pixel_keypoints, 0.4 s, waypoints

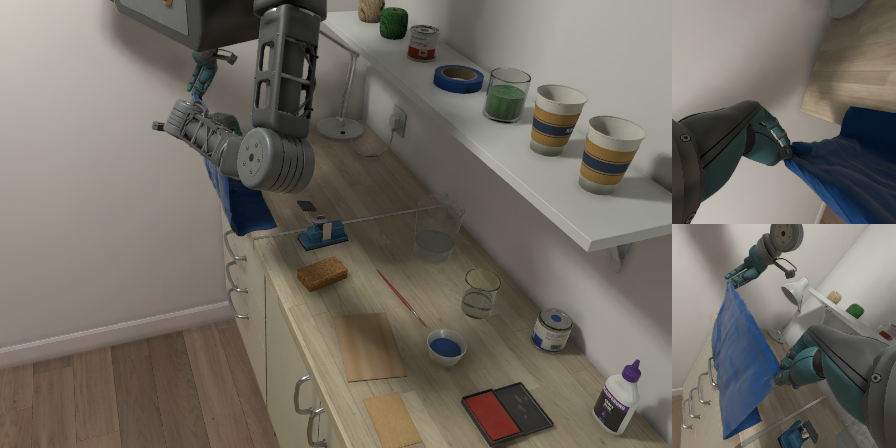R -268 -180 1449, 10 59 80, 34 -78 53, 0, tips 15 42 126, 21 53 127, 4 49 126, -12 47 122. L -396 -375 1721, -46 80 38, -7 40 -91, 0, tips 17 -47 123, 21 -63 124, 4 -51 125, -13 -53 121. Base. Camera 958, 6 -82 -57

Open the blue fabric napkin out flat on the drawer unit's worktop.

R378355530386419518391411520t501516494i500488496m500495497r500500500 L374271508358327513362325513t499495499i500501500m501501499r500500500 B500500500
